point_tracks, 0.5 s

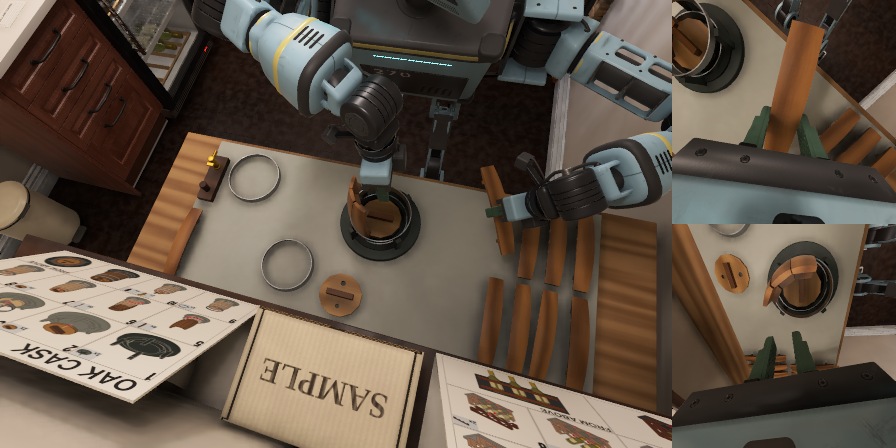R 93 -68 711, 20 48 85, 17 -87 45, 24. L 363 -30 811, -17 9 98, 96 -20 18, 37. Base. Camera 929, -11 -35 -93
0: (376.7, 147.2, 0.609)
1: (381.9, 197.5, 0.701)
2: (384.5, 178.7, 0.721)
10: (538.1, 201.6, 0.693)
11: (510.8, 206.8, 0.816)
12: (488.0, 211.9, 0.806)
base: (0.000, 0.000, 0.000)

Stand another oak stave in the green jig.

0: (396.4, 128.3, 0.594)
1: (420.1, 179.4, 0.674)
2: (406.0, 166.8, 0.702)
10: (541.1, 195.0, 0.685)
11: (487.0, 188.8, 0.791)
12: (477.5, 204.0, 0.772)
